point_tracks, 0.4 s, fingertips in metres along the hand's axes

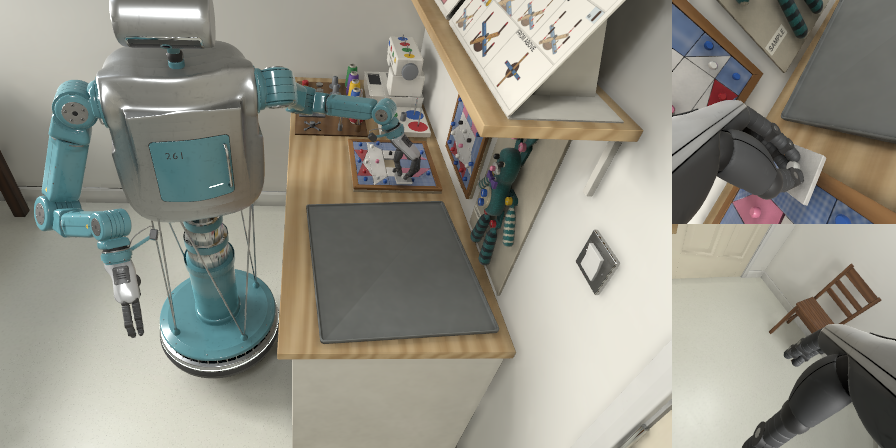R -477 211 1127, -6 74 67, 30 65 -69, 96, tips 15 -12 123, 21 106 124, 4 106 125. L 228 -168 1573, -6 74 67, -90 -33 28, 7, tips 16 -34 124, 24 -56 126, 6 -56 125. Base. Camera 986, 6 -74 -67
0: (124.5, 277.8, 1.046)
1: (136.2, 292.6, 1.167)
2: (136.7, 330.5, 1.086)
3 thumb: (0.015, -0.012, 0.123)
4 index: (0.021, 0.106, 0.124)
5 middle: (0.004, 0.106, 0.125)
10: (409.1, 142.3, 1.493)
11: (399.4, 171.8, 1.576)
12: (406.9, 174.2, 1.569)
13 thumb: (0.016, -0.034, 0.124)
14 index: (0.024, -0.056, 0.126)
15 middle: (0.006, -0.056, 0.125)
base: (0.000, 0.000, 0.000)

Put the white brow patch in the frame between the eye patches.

0: (124.6, 277.9, 1.046)
1: (136.3, 292.7, 1.167)
2: (136.8, 330.5, 1.086)
10: (400.8, 125.8, 1.574)
11: (392.9, 154.9, 1.658)
12: (398.1, 156.6, 1.652)
13 thumb: (0.016, -0.040, 0.123)
14 index: (0.024, -0.054, 0.125)
15 middle: (0.006, -0.053, 0.124)
